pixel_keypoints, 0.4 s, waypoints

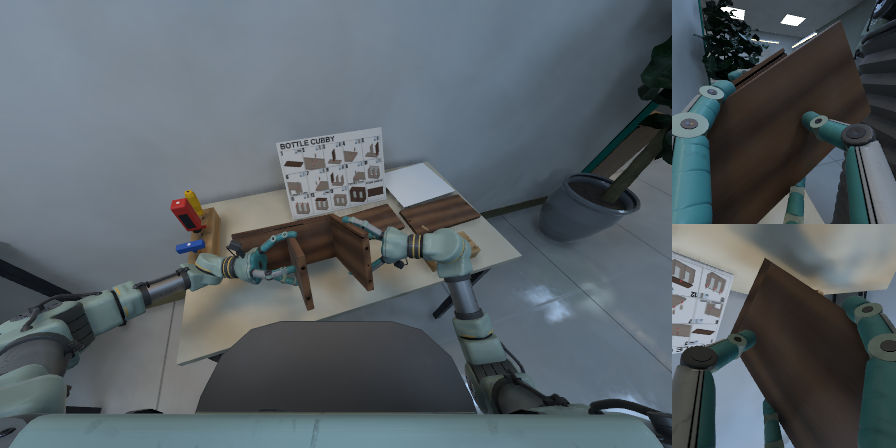R 47 52 623, -90 -2 44, -42 32 -85, 116, tips 0 -42 150, 77 23 144, -72 19 146. L -108 100 569, 98 -9 -16, -12 30 -94, 98, tips 0 30 149, 68 -22 148, -67 -16 148. Base. Head 0 49. Camera 688, 0 -66 -76

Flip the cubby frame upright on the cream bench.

R558516493526523499507533520t500500500i437486501m560488499 L413567485449559500462549485t500500500i442517496m563514492 B500500500
